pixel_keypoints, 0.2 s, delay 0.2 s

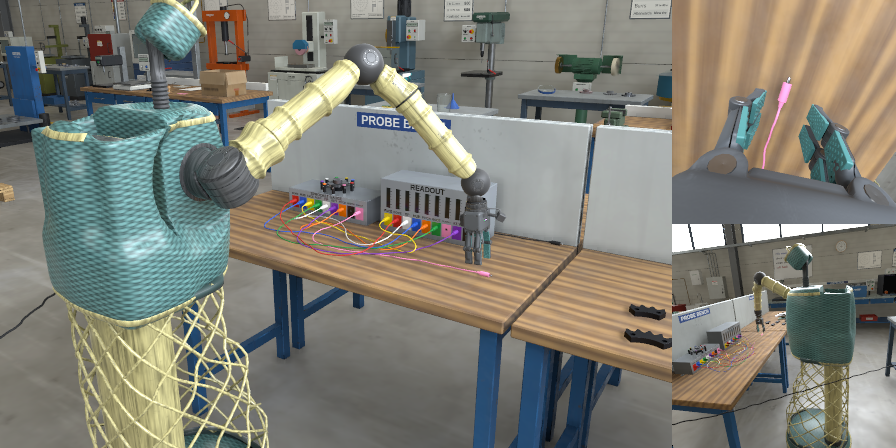R 438 98 1905, 9 96 26, -59 26 -76, 56. Base. Camera 774, -2 -95 -32

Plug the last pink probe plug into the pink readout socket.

R638509510642560504636567517 B500500500
